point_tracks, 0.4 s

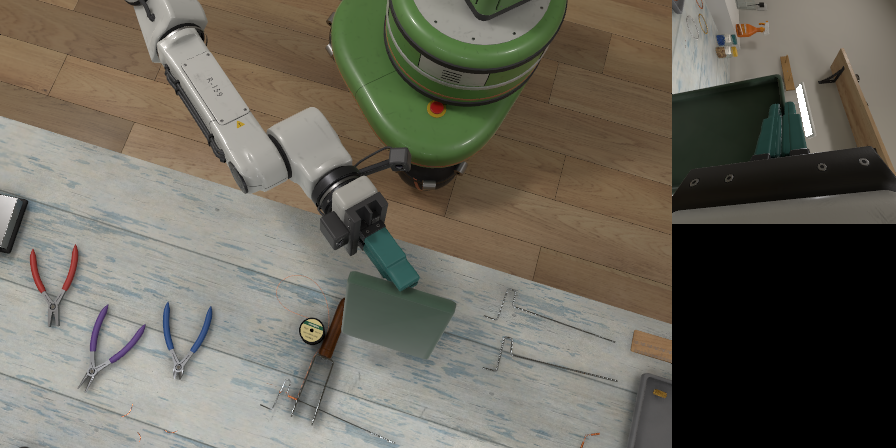R 79 65 774, 54 76 -37, 3 -45 -89, 5. Camera 1007, 0 -26 -96
0: (346.9, 201.6, 0.819)
1: (401.2, 282.0, 0.786)
2: (403.8, 274.0, 0.763)

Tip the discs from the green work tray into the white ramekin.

0: (352.1, 187.2, 0.843)
1: (406.3, 260.3, 0.798)
2: (408.7, 251.7, 0.781)
